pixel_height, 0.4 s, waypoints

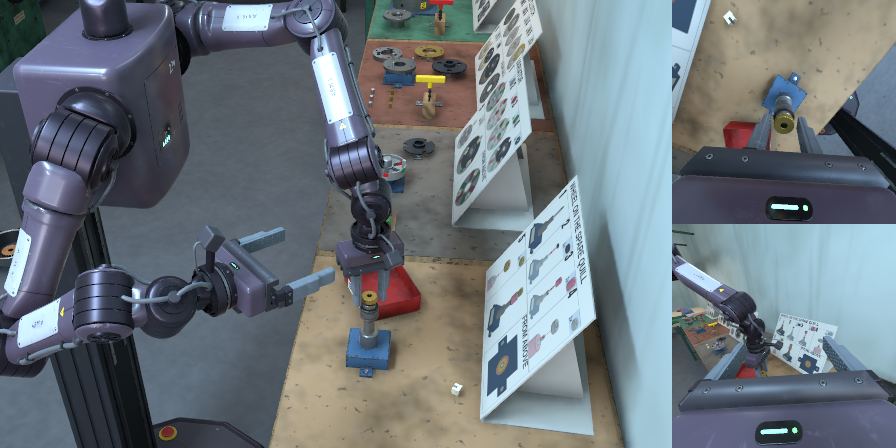R -60 675 884, 79 8 60, 61 -1 -80, 110. L 47 935 1103, -1 100 0, -95 0 -31, 37. Base. Camera 1082, -1 57 82, 100 1 0

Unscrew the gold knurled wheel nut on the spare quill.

R300255407 L369295147499602500500 B500500500
